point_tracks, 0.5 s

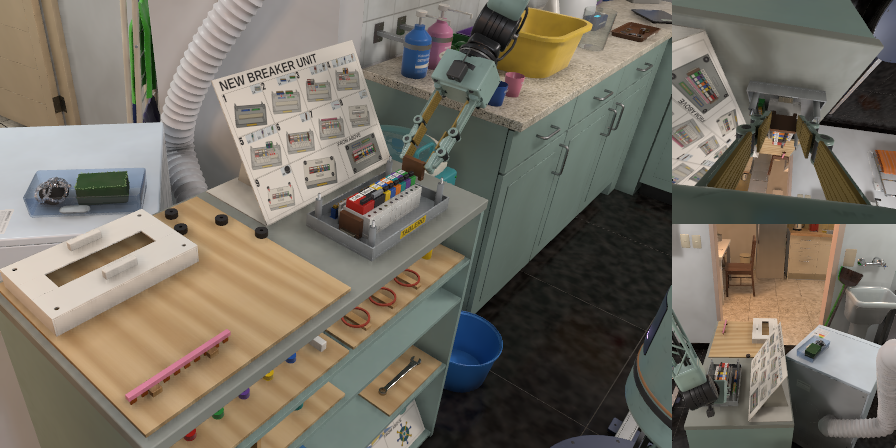R 184 -147 1292, -50 86 -8, 76 39 -52, 50. Base. Camera 1511, 6 -83 -55
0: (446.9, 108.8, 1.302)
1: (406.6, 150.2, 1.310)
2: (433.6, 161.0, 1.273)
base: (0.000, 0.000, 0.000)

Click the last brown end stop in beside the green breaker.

0: (444.0, 117.4, 1.307)
1: (405.8, 159.3, 1.314)
2: (428.6, 168.8, 1.283)
